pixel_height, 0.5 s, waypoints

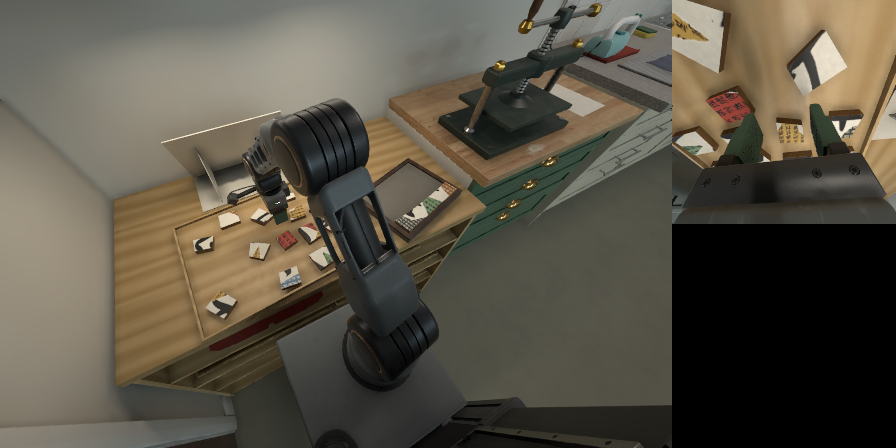R -178 601 484, 0 100 0, -50 0 86, 59. Base. Head -27 54. Camera 666, 0 81 59, 100 0 0

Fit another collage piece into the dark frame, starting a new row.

R226210057500506501500
